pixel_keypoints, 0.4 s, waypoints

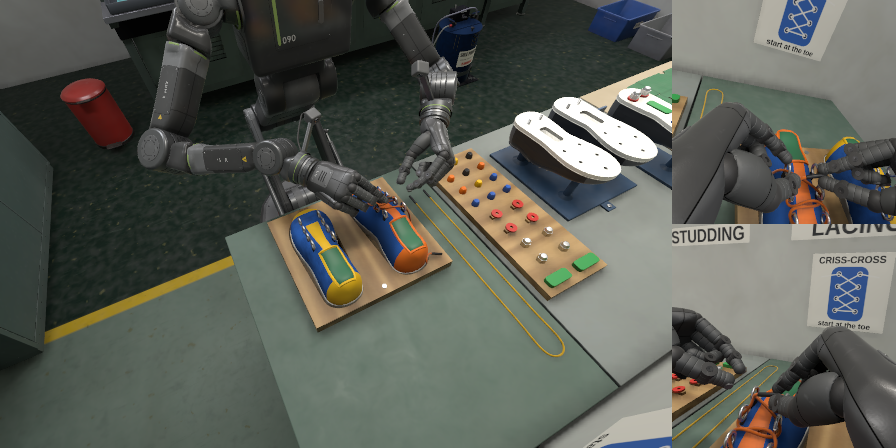R 85 -49 638, 83 39 40, 34 22 -92, 0, tips 14 37 125, 17 52 126, 7 44 68, -10 40 61, -21 40 55. L 139 -82 645, -64 76 12, -55 -57 61, 3, tips 15 -34 124, 16 -60 125, 7 -44 74, -10 -40 66, -21 -39 60. Base. Camera 604, -4 -60 -80

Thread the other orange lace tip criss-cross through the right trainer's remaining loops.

R488424501540460495544461494t501510497i501495498m500500501r500500500l500500500 L612364500565431503575441497t500500500i499500500m500500499r500500499l500500500
